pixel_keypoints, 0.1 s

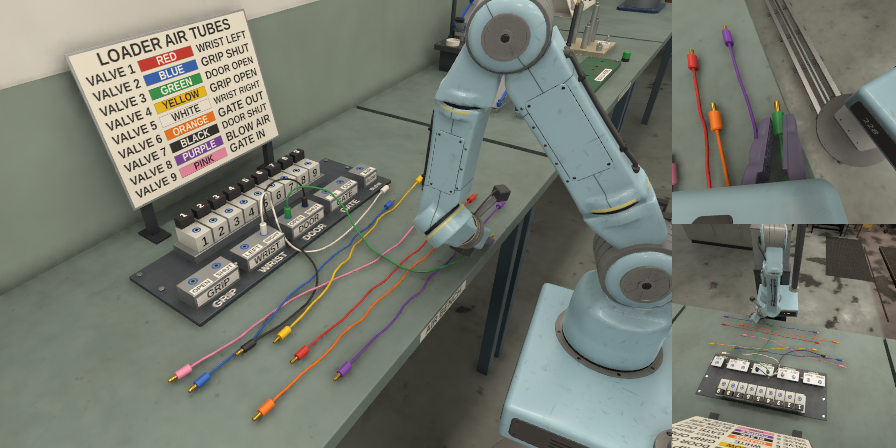R 300 31 994, 62 21 75, 64 42 -64, 12. Base. Camera 1472, -3 -82 -57

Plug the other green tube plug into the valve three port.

R619479485642502482650508489 B500500500
